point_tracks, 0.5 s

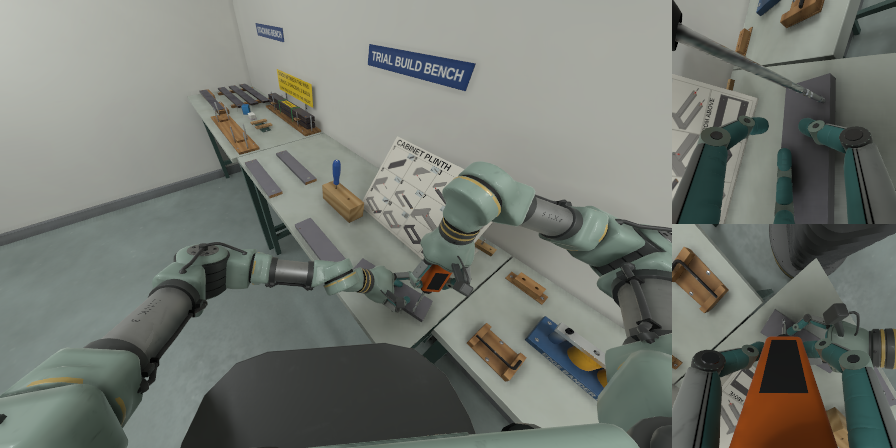R 213 121 504, 0 70 71, -82 -41 40, 36, tips 0 -29 145, 26 14 145, -17 10 146. L 197 184 637, 81 27 52, -9 93 -34, 39, tips 0 27 146, 25 -14 146, -24 -13 146. Base. Camera 621, 0 -70 -71
0: (448.5, 242.7, 0.419)
1: (442.0, 283.0, 0.493)
2: (417.3, 270.4, 0.516)
3: (0.000, -0.029, 0.145)
4: (0.026, 0.014, 0.145)
5: (-0.017, 0.010, 0.146)
10: (374.0, 282.1, 0.575)
11: (404.6, 298.6, 0.627)
12: (404.3, 277.1, 0.647)
13: (0.000, 0.027, 0.146)
14: (0.025, -0.014, 0.146)
15: (-0.024, -0.013, 0.146)
base: (0.000, 0.000, 0.000)

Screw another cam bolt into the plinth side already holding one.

0: (446.6, 245.6, 0.426)
1: (437.1, 283.4, 0.503)
2: (419.3, 274.2, 0.520)
3: (0.000, 0.003, 0.128)
4: (-0.013, -0.008, 0.118)
5: (0.019, -0.011, 0.114)
10: (373.6, 283.8, 0.580)
11: (403.5, 302.9, 0.631)
12: (403.2, 276.4, 0.656)
13: (0.000, 0.040, 0.149)
15: (-0.033, -0.015, 0.148)
